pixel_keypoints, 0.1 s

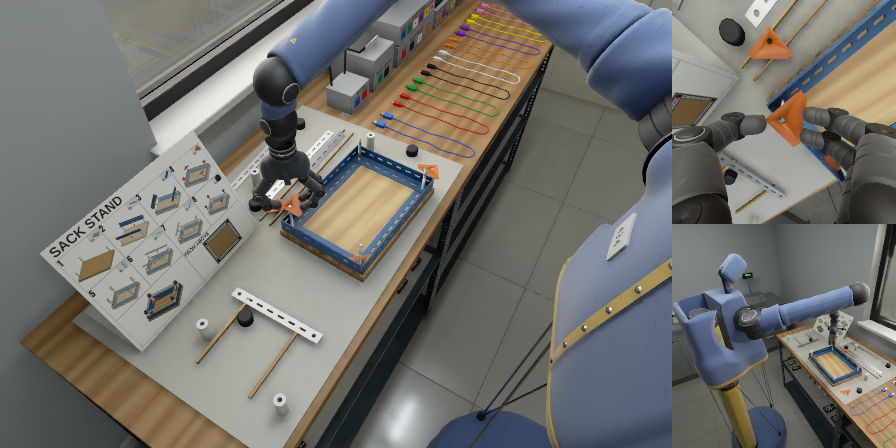R -112 -45 1172, 2 64 77, 99 -14 9, 41, tips 0 -32 159, 15 31 160, -15 31 160. Base. Camera 987, -2 -64 -77

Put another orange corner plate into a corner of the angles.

R449421503445475503463472502t500505498i500497499m500497499 B500500500
